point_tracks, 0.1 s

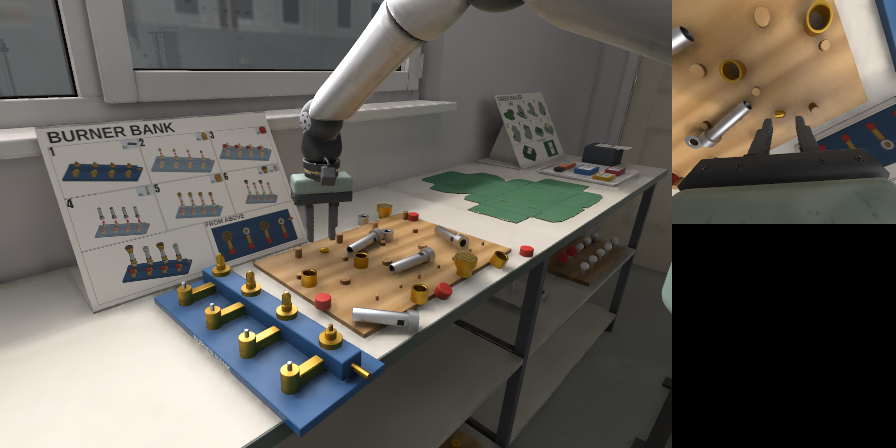R -30 20 804, -2 92 39, -97 8 -24, 33. Base. Camera 358, 1 -93 -36
0: (320.5, 174.9, 0.757)
1: (332.9, 232.0, 0.810)
2: (307.2, 234.3, 0.798)
base: (0.000, 0.000, 0.000)

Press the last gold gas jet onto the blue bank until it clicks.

0: (319.0, 174.5, 0.753)
1: (333.2, 232.9, 0.801)
2: (306.9, 232.0, 0.805)
